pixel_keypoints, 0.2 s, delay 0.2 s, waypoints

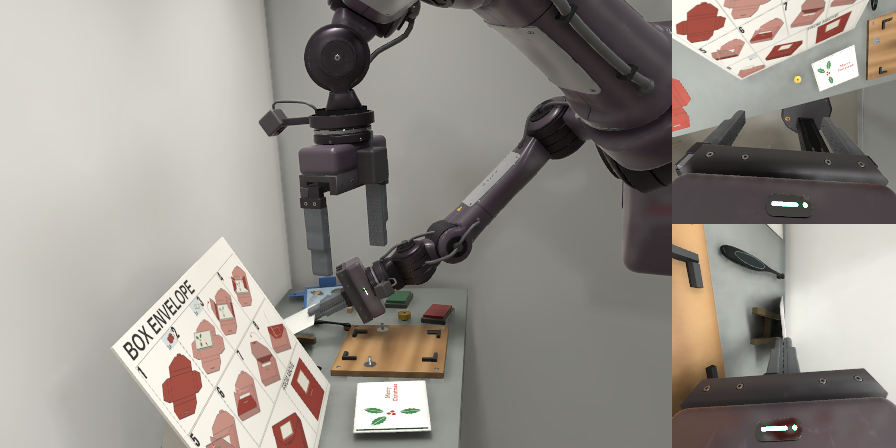R -39 167 1259, -88 46 12, -48 -86 -20, 0. L 18 28 750, 8 97 23, 54 -24 81, 110. Base. Camera 511, -8 -97 -23

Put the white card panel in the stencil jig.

R535535485481589486475572485 L507376499543514499483560499
